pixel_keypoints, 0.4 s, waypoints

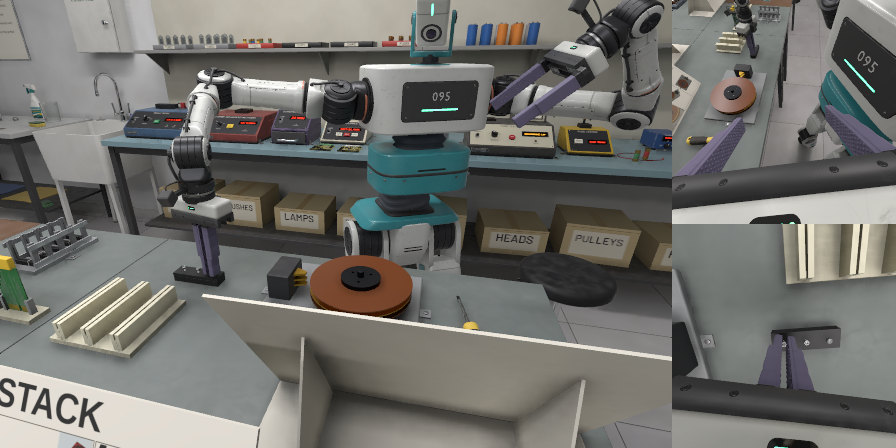R -275 98 825, 1 91 41, -89 -18 42, 8. L 360 -237 782, -74 56 37, 4 -51 86, 128. Base. Camera 463, -1 -91 -41

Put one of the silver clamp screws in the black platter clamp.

R373467475385546478378544474 L725269500 B500500500
